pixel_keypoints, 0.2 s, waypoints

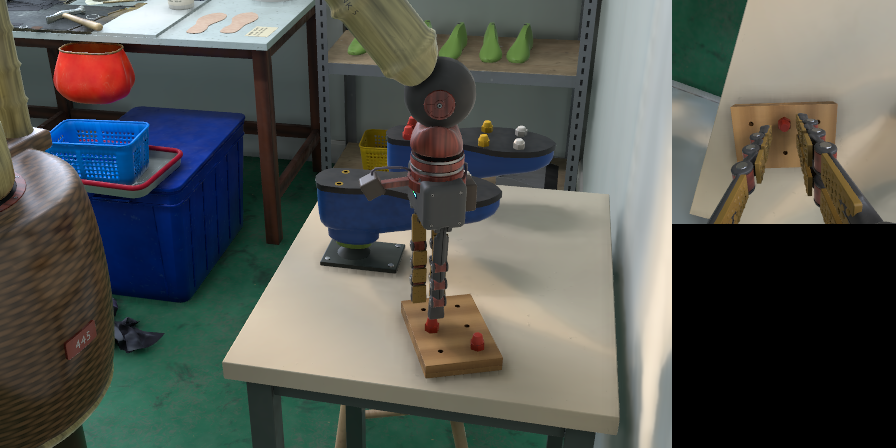R 125 93 1124, 2 88 48, -15 -47 87, 29. Camera 697, -3 -88 -48

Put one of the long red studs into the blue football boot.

R598500508599635508590604507
